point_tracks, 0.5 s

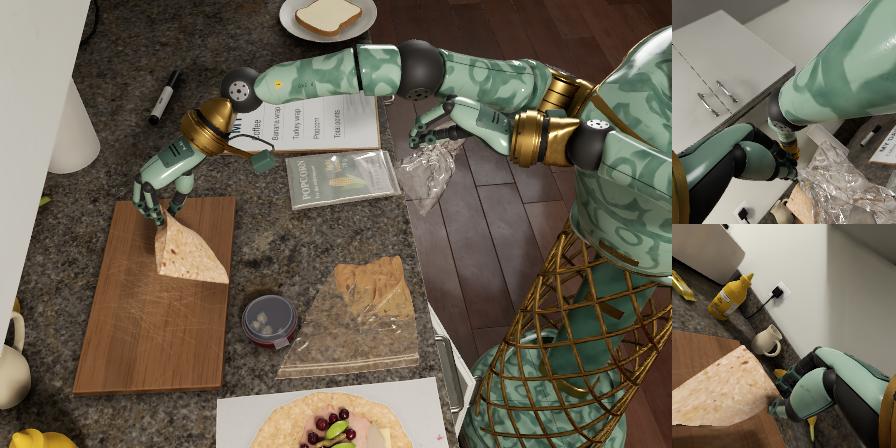R -230 -11 851, -25 71 66, -82 21 -53, 5, tips 9 25 105, 17 42 105, 3 43 106. L 105 -107 804, -70 27 66, 66 60 45, 0, tips 12 -37 105, 18 -45 106, 3 -41 106. Camera 779, -2 -62 -78
0: (166.8, 142.8, 0.772)
1: (169.1, 212.9, 0.858)
2: (150.6, 216.9, 0.845)
3: (0.009, 0.025, 0.105)
4: (0.017, 0.042, 0.105)
5: (0.003, 0.043, 0.106)
10: (503.4, 98.4, 0.724)
11: (424.1, 142.3, 0.808)
12: (414.4, 131.8, 0.799)
13: (0.012, -0.037, 0.105)
14: (0.018, -0.045, 0.106)
15: (0.003, -0.041, 0.106)

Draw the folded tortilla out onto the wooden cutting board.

0: (161.5, 147.2, 0.778)
1: (160.7, 216.7, 0.862)
2: (145.7, 218.9, 0.852)
3: (0.014, 0.041, 0.100)
4: (0.017, 0.034, 0.102)
5: (0.004, 0.037, 0.103)
10: (503.5, 98.0, 0.725)
11: (424.2, 142.0, 0.808)
12: (414.5, 131.4, 0.799)
13: (0.014, -0.055, 0.098)
14: (0.017, -0.032, 0.101)
15: (0.004, -0.036, 0.102)
